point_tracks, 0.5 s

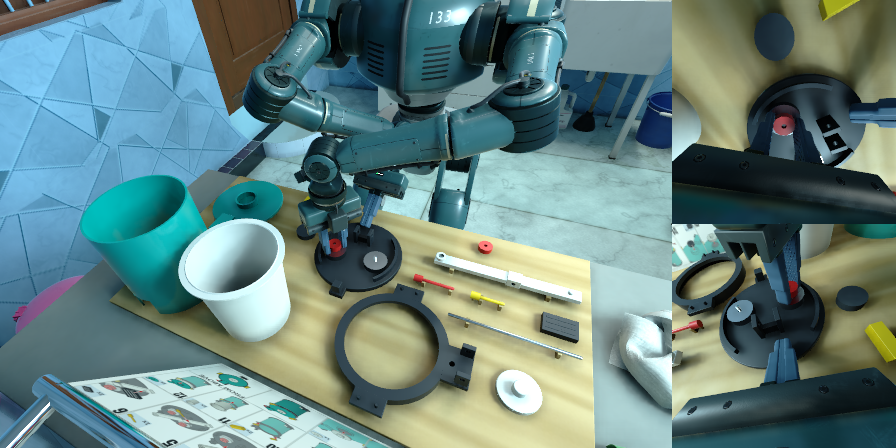R 68 -5 784, -35 94 -4, -86 -30 42, 0. L -3 42 730, 8 72 69, 91 -34 25, 27. Base. Camera 583, -9 -71 -70
0: (383.6, 170.7, 0.789)
1: (369.2, 221.9, 0.780)
2: (361.2, 219.3, 0.788)
10: (327.9, 199.1, 0.647)
11: (343.6, 239.1, 0.736)
12: (323.3, 247.1, 0.724)
base: (0.000, 0.000, 0.000)

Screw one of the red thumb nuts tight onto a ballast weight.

0: (383.0, 172.1, 0.791)
1: (368.9, 223.4, 0.784)
2: (360.8, 220.6, 0.792)
10: (327.9, 198.9, 0.647)
11: (338.0, 243.7, 0.728)
12: (328.7, 242.5, 0.732)
